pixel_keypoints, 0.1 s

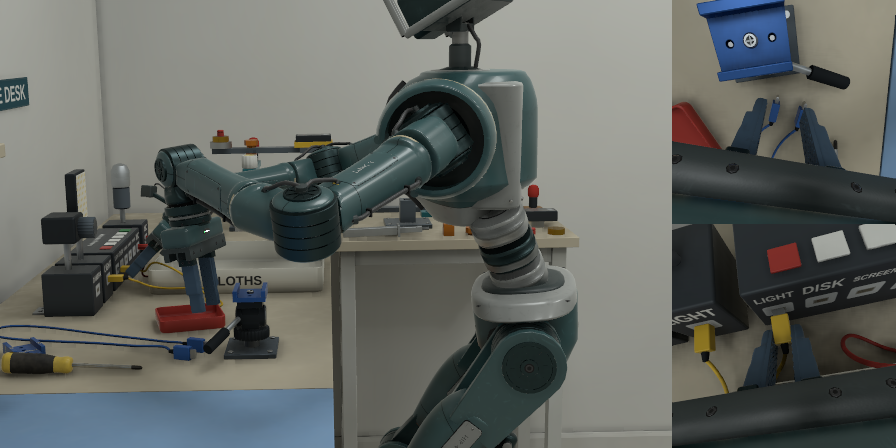R -397 88 1896, -68 72 14, -1 -20 98, 16. L -200 117 1471, 16 98 13, -35 18 -92, 36. Base. Camera 466, -2 -98 -18

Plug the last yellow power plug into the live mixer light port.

R334499500292565504295562496 L355498500 B500500500
